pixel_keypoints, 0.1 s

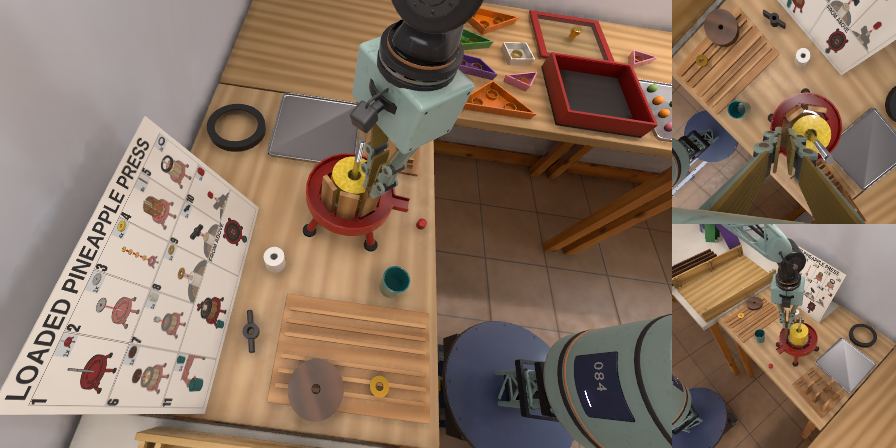R 73 -74 577, -7 44 89, -53 -77 34, 9. Base. Camera 680, 8 -44 -89

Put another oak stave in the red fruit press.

R554372510542445511536433506 B500500500
